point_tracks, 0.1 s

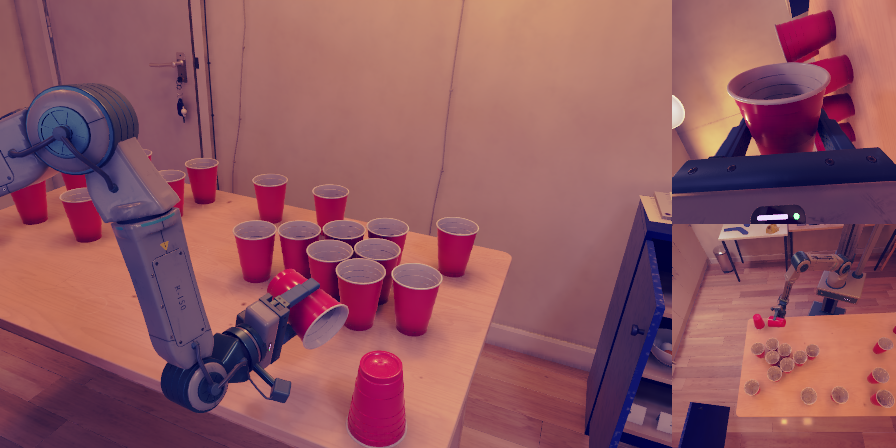R -49 131 868, 63 -36 69, -20 78 59, 73. Base. Camera 620, 3 -90 -43
0: (250.8, 340.6, 0.785)
1: (310.1, 283.0, 0.841)
2: (300.5, 322.2, 0.895)
base: (0.000, 0.000, 0.000)

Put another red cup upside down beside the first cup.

0: (254.5, 352.3, 0.766)
1: (321.2, 298.4, 0.816)
2: (296.7, 321.7, 0.881)
